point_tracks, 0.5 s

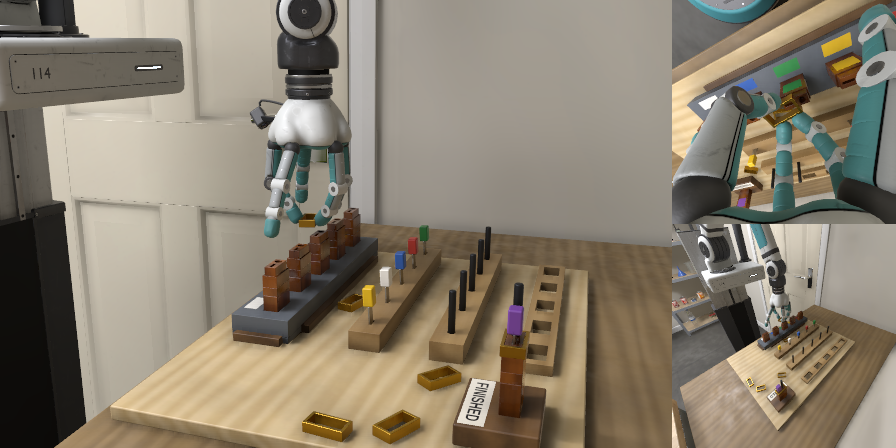R -33 -15 929, 1 97 24, 99 3 -14, 20, tips 0 -19 147, 95 -31 142, 10 14 147, -10 14 147, -94 -31 143. Base. Camera 343, -1 -97 -25
0: (308.6, 119.6, 0.900)
1: (295.3, 211.3, 0.932)
2: (325.1, 212.0, 0.926)
3: (0.000, -0.019, 0.147)
4: (0.095, -0.031, 0.142)
5: (0.010, 0.014, 0.147)
6: (-0.010, 0.014, 0.147)
7: (-0.094, -0.031, 0.143)
base: (0.000, 0.000, 0.000)

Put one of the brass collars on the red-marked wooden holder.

0: (343.0, 111.7, 1.006)
1: (335.7, 193.9, 1.039)
2: (351.9, 194.8, 1.032)
3: (0.000, -0.012, 0.144)
4: (0.094, -0.030, 0.142)
5: (0.008, 0.009, 0.145)
6: (-0.009, 0.009, 0.145)
7: (-0.093, -0.030, 0.143)
